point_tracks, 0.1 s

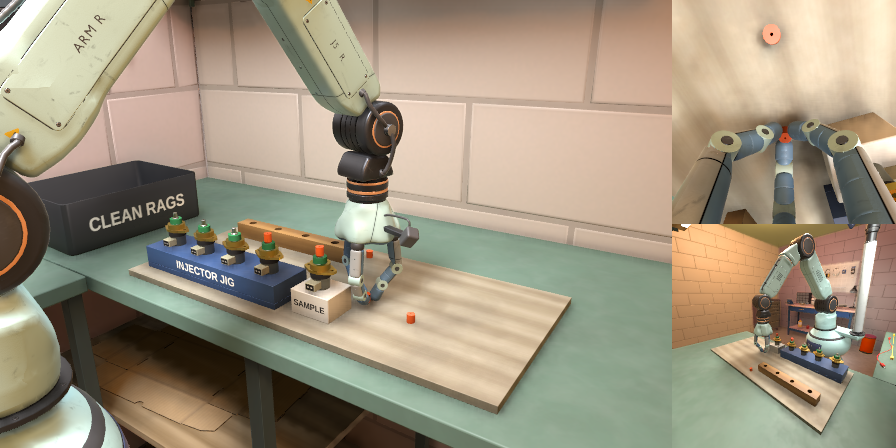R 48 103 831, 2 95 32, -99 5 -9, 7, tips 0 -11 147, 11 7 146, -10 6 146. Base. Camera 398, -2 -94 -33
0: (366.4, 216.1, 0.792)
1: (375.1, 290.4, 0.832)
2: (357.4, 291.5, 0.830)
3: (0.000, -0.011, 0.147)
4: (0.011, 0.007, 0.146)
5: (-0.010, 0.006, 0.146)
base: (0.000, 0.000, 0.000)

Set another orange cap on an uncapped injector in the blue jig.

0: (365.9, 207.6, 0.788)
1: (372.3, 282.8, 0.828)
2: (359.2, 283.6, 0.826)
3: (0.000, -0.004, 0.144)
4: (0.003, 0.001, 0.142)
5: (-0.002, 0.001, 0.142)
